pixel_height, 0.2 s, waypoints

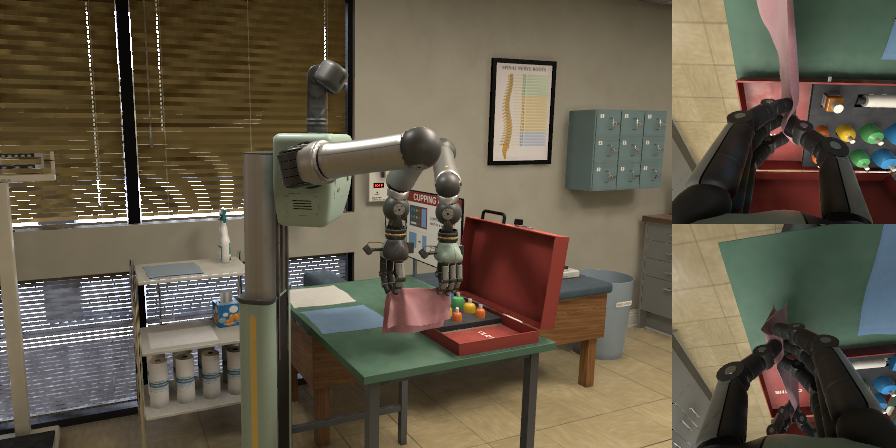R 168 434 1572, -1 100 0, -33 0 94, 0, tips 0 -11 146, 23 -4 144, 0 6 149, -23 -3 145. L 332 455 1631, 0 100 0, -32 0 95, 0, tips 0 9 146, 23 1 145, 0 -8 149, -23 1 145. Base. Camera 631, 0 15 99, 100 0 0

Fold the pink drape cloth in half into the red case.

R390286199500499499500t500512495i500500500m500488496r500499499 L442287180500500499500t500488494i500503499m500513495r500500500 B498499500
